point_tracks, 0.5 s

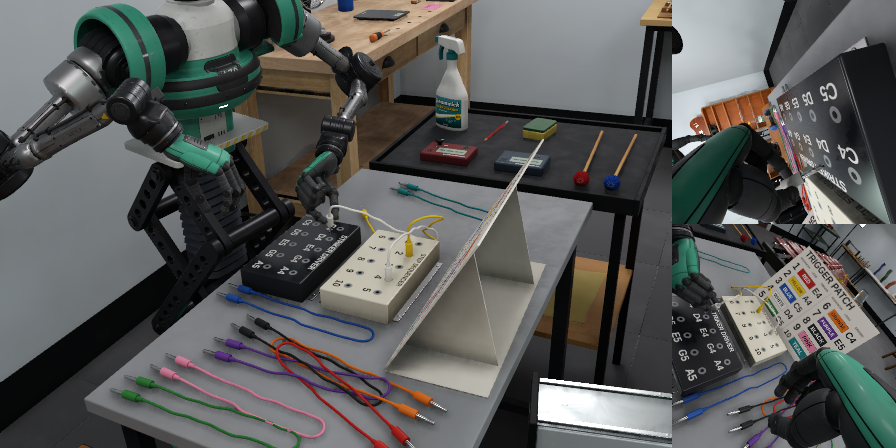R -202 -33 1199, 6 88 46, 100 -9 2, 18, tips 15 30 124, 21 63 125, 4 63 125, -12 64 122, -27 66 109. L -17 -15 1446, 39 79 -48, 92 -30 24, 2, tips 15 -33 125, 16 -57 125, 6 -45 62, -10 -43 56, -22 -42 51. Base. Camera 1550, -7 -89 -46
0: (204.5, 136.5, 1.143)
1: (203.8, 204.3, 1.198)
2: (226.4, 202.4, 1.199)
3: (0.015, 0.030, 0.124)
4: (0.021, 0.063, 0.125)
5: (0.004, 0.063, 0.125)
6: (-0.012, 0.064, 0.122)
7: (-0.027, 0.066, 0.109)
10: (305.0, 171.0, 1.503)
11: (331.7, 213.8, 1.448)
12: (321.5, 217.1, 1.443)
13: (0.015, -0.033, 0.125)
14: (0.016, -0.057, 0.125)
15: (0.006, -0.045, 0.062)
16: (-0.010, -0.043, 0.056)
17: (-0.022, -0.042, 0.051)
base: (0.000, 0.000, 0.000)

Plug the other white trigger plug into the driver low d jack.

0: (204.6, 136.7, 1.143)
1: (204.0, 204.5, 1.198)
2: (226.6, 202.6, 1.199)
10: (305.5, 175.7, 1.508)
11: (331.6, 218.8, 1.453)
12: (322.5, 221.8, 1.448)
13: (0.016, -0.049, 0.120)
14: (0.019, -0.041, 0.119)
17: (-0.021, -0.042, 0.051)
